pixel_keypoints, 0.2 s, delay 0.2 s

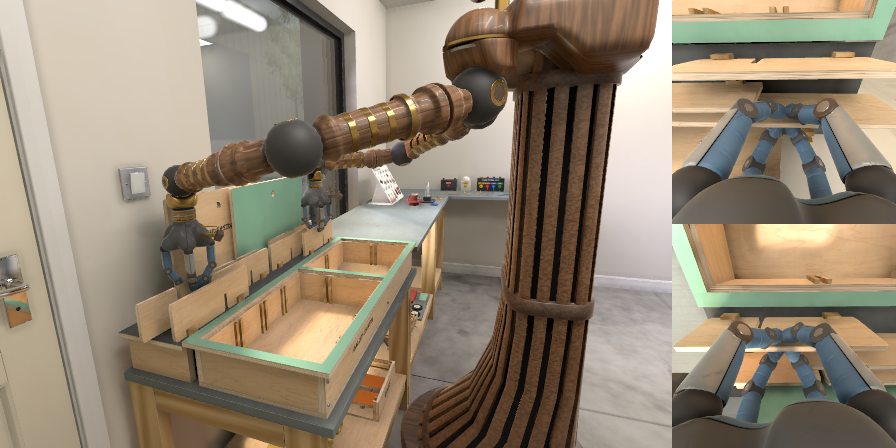R -80 20 1605, 4 98 22, -92 12 -38, 8, tips 0 -14 175, 11 -3 175, -2 14 175, -13 3 175. L -393 164 1007, 3 97 22, 38 19 -90, 8, tips 0 14 176, 11 3 174, -3 -13 176, -13 -3 176. Base. Camera 452, -3 -98 -22

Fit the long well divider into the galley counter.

R479465500483505498479506502t496527479i466523470m517462466r537478467 L351509494356575498356572491t499475482i472488479m507535473r535512472 B500500500
